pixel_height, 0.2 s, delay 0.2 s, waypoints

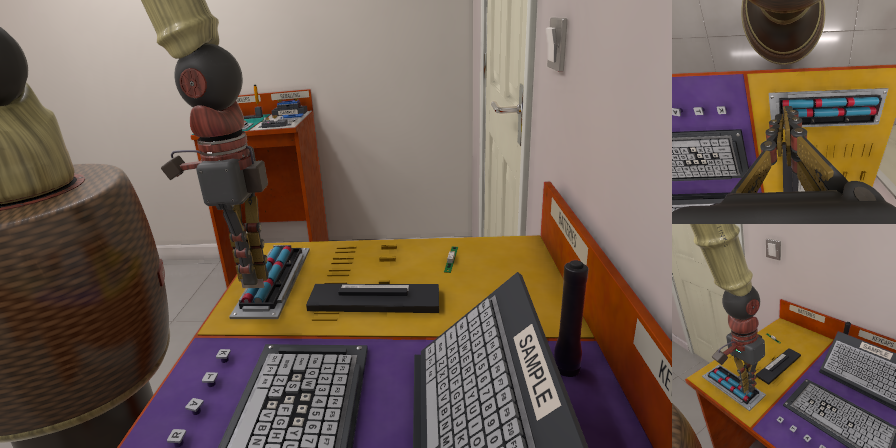R -162 329 635, 1 100 0, 15 -1 99, 1. Camera 394, -4 39 92, 99 11 0

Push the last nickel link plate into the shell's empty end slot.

R246278057499500500499
